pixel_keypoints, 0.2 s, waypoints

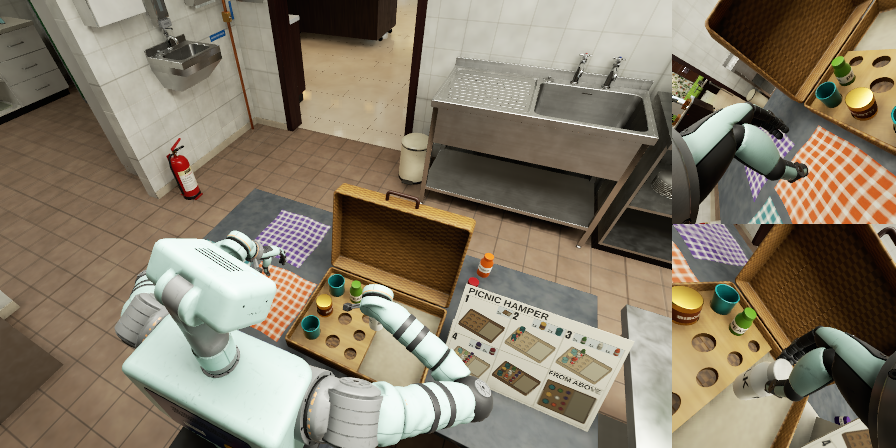R 122 251 1071, 5 72 69, 26 -68 69, 25, tips 11 19 104, 16 56 105, 3 57 106. L -199 143 1171, 4 72 70, -66 54 -52, 49, tips 12 -9 105, 17 -70 106, 3 -70 106. Base. Camera 1944, -5 -71 -70

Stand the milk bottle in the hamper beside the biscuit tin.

R529578516528619520529607510t504532488i501480492m501487495 L433526500t500500500i500500500m500499500
